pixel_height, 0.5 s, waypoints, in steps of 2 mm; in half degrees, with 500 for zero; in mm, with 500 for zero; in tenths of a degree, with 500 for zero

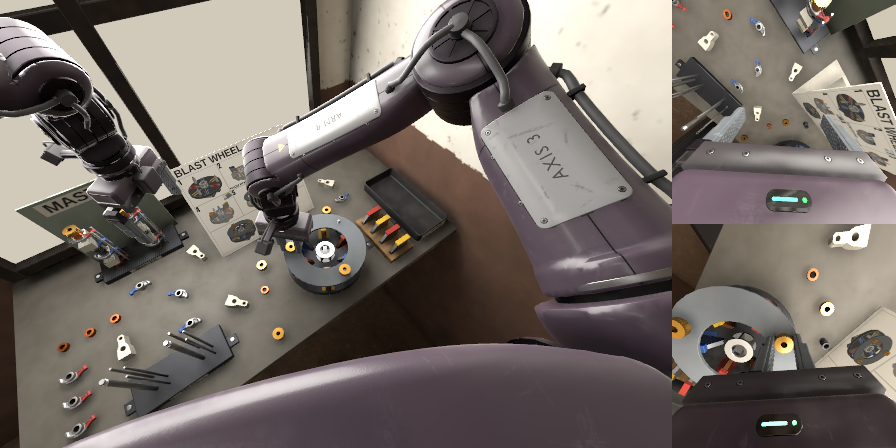R -108 574 324, 0 100 0, -98 0 18, 26. L -345 428 319, 0 100 0, 14 0 99, 110. Base. Camera 1478, 0 83 56, 100 0 0

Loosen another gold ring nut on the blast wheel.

R290246452500369500474 L158211525 B500500500
